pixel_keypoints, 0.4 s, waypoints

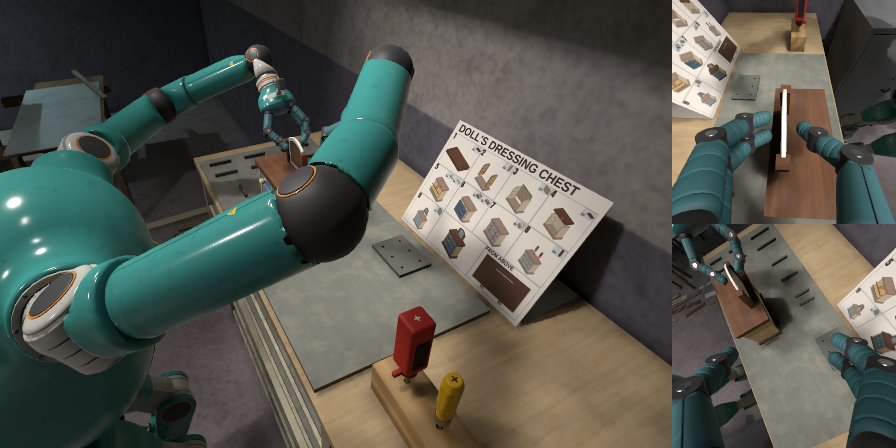R 36 -141 817, -16 33 93, 98 11 13, 102, tips 0 -60 145, 12 59 147, -12 58 147. L -103 -197 1011, 39 91 -16, -89 32 -34, 27, tips 0 23 146, 12 -22 146, -12 -21 146. Base. Camera 689, 0 -80 -60

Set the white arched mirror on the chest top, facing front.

R533334494489382494546390496t500506500i500498500m500498500 L438310501446378500466370502t500501500i500499500m500499500 B500500500
